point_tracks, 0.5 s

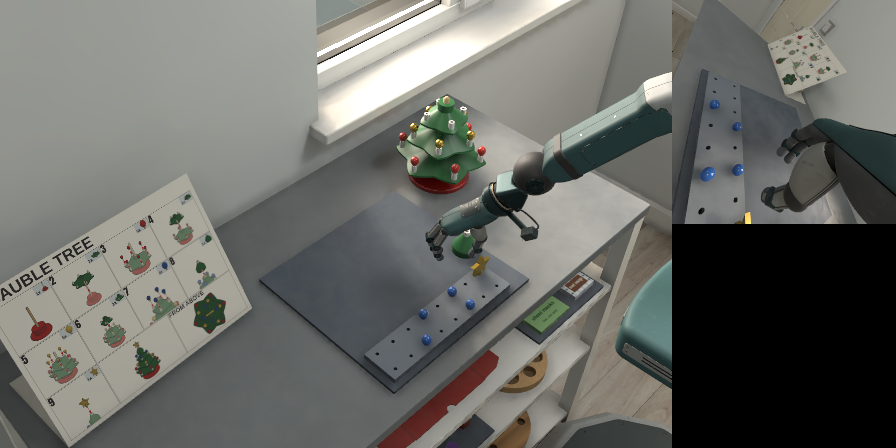R 231 54 1521, 0 64 77, -100 -2 2, 46, tips 15 16 124, 24 77 125, 6 78 125. Camera 1195, 0 -73 -68
0: (462.8, 210.2, 1.429)
1: (472.4, 251.4, 1.521)
2: (437.8, 250.5, 1.522)
3: (0.015, 0.016, 0.124)
4: (0.024, 0.077, 0.125)
5: (0.006, 0.078, 0.125)

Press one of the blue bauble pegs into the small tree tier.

0: (461.4, 237.1, 1.436)
1: (470.8, 275.6, 1.529)
2: (436.7, 276.2, 1.528)
